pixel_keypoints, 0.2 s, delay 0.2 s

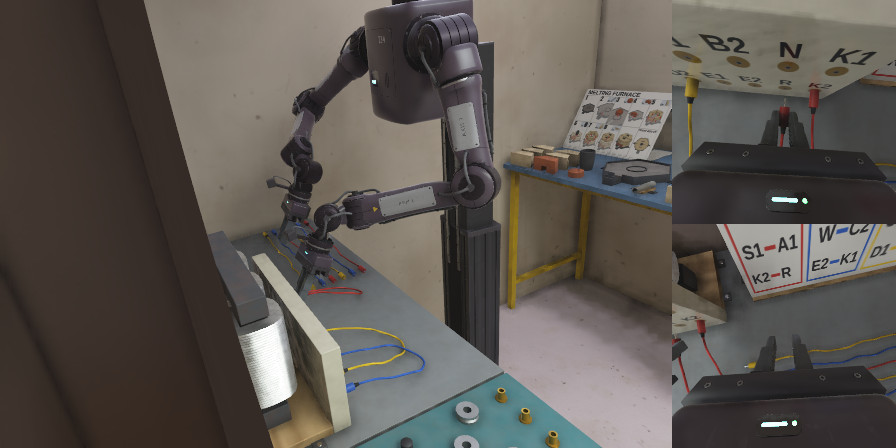R -155 40 1320, -36 91 22, -30 -33 89, 22. L -89 176 1140, -34 93 15, -43 -29 86, 13. Base. Camera 1485, -12 -92 -38

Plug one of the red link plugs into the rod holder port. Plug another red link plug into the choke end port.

R459459510447518511444510510 L478545502461607498465612508 B500500500
